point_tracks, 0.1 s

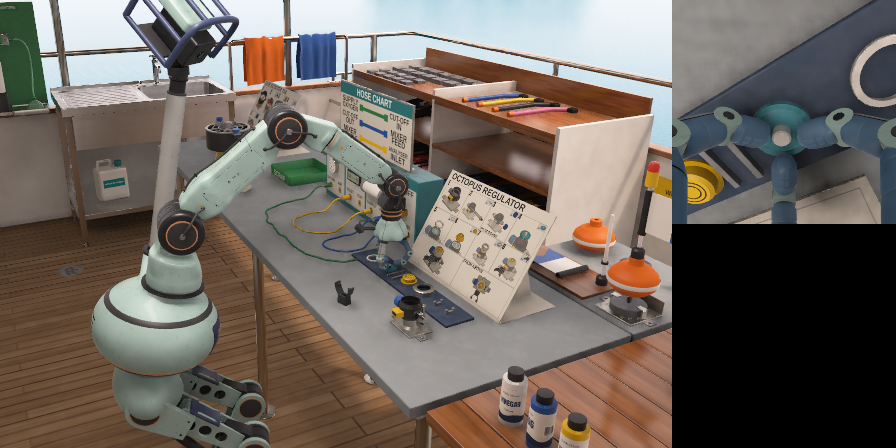R 155 120 1980, 0 93 38, 54 -32 78, 22, tips 0 -19 133, 16 10 132, -16 9 132. Base. Camera 883, 0 -92 -38
0: (389.9, 226.2, 1.935)
1: (385.1, 267.1, 1.964)
2: (392.0, 261.9, 1.996)
3: (0.000, -0.019, 0.133)
4: (0.016, 0.010, 0.132)
5: (-0.016, 0.009, 0.132)
base: (0.000, 0.000, 0.000)

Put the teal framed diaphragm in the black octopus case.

0: (389.4, 228.1, 1.937)
1: (384.7, 269.0, 1.966)
2: (391.6, 263.7, 1.999)
4: (0.016, 0.010, 0.133)
5: (-0.016, 0.010, 0.133)
